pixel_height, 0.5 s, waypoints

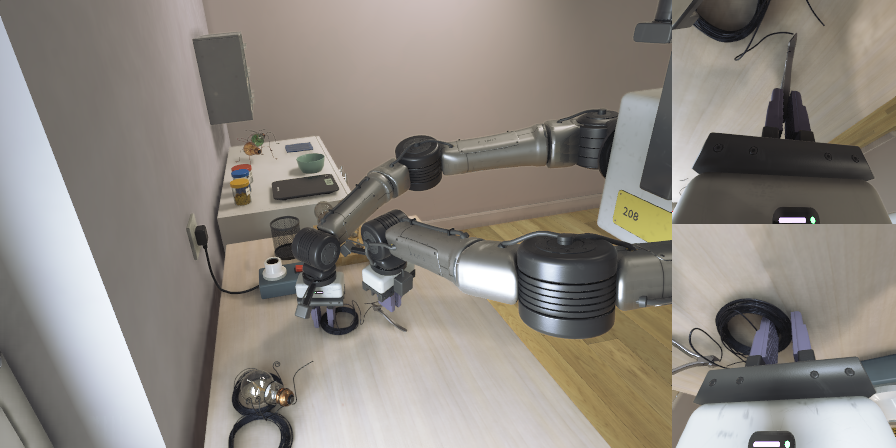R -75 592 753, 0 100 0, -99 0 10, 20. L 64 534 723, 2 98 20, 77 -14 63, 8. Base. Camera 605, -4 44 90, 100 8 0

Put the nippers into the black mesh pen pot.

R323317013500500500508 L390292094488502490492
